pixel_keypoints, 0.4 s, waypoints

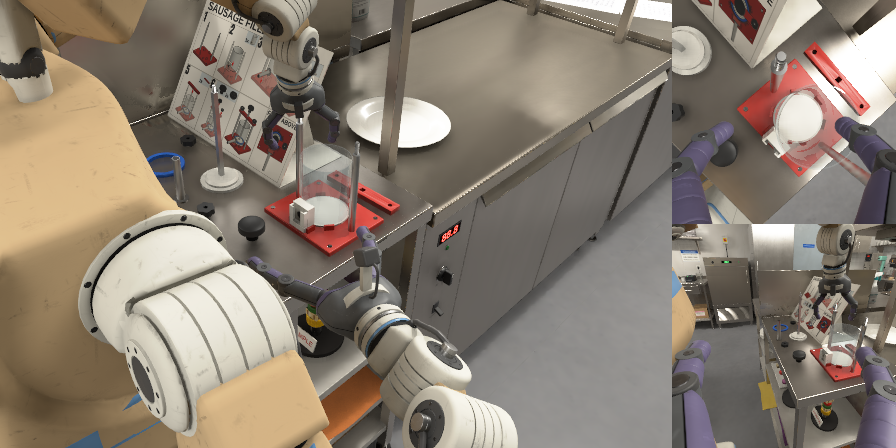R -28 32 765, -48 -50 72, 88 -24 41, 126, tips 0 -74 146, 0 74 147. L -61 -155 1156, 3 51 86, 99 -12 3, 92, tips 0 54 146, 0 -54 147. Base. Camera 778, 4 -78 -62

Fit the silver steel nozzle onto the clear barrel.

R524623502419559502525513502 L387285528434347512392377511t500491500i500519500 B500499500
